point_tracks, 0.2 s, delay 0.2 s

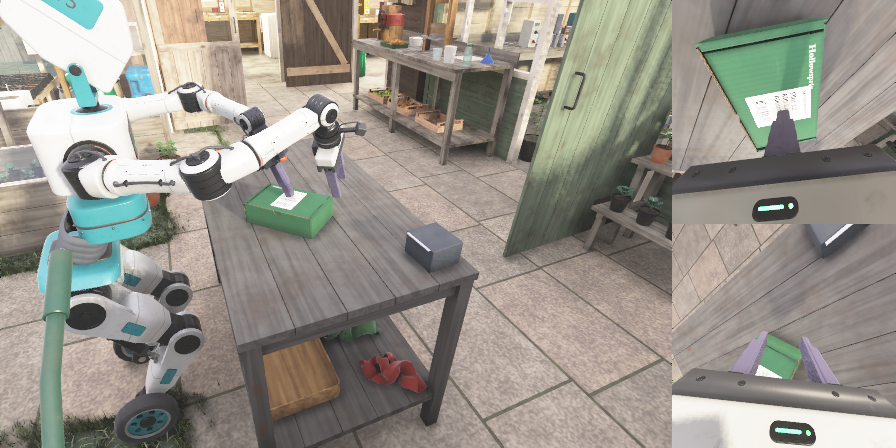R 8 -115 1089, 16 57 81, -20 82 -54, 60. L -154 -103 1256, 37 81 45, 40 -58 71, 0. Base. Camera 689, 1 -84 -54
0: (330.9, 152.6, 0.992)
1: (340.6, 172.3, 1.111)
2: (335.1, 193.8, 1.067)
10: (272.0, 159.4, 1.203)
11: (289.8, 190.1, 1.263)
12: (286.8, 193.2, 1.249)
base: (0.000, 0.000, 0.000)

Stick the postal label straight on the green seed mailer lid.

0: (331.0, 152.7, 0.992)
1: (340.6, 172.4, 1.111)
2: (335.2, 193.8, 1.067)
10: (266.4, 164.3, 1.177)
11: (284.9, 195.4, 1.238)
12: (281.7, 198.7, 1.224)
